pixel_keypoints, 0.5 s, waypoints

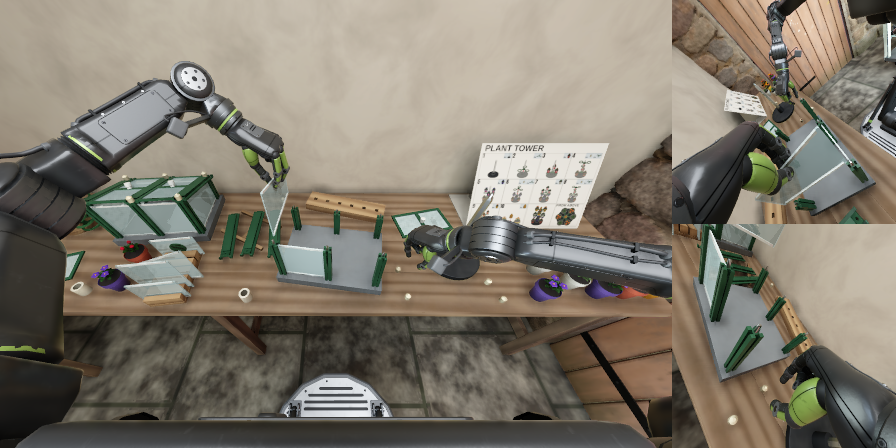R 207 93 591, 0 65 76, -49 -66 57, 15, tips 15 25 124, 15 67 126, 6 44 74, -10 40 66, -21 39 59. L -148 -102 530, 7 66 75, -99 -6 14, 0, tips 14 -39 124, 23 -53 125, 5 -52 125, -10 -43 56, -22 -42 51. Base. Head 0 49. Camera 650, 0 -66 -75

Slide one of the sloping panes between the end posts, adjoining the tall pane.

R591508500581556504574546496t500501501i500500500m500500500r500500500l500500500 L419362499t500482493i498507497m500509496r500501500l500500500 B500500500
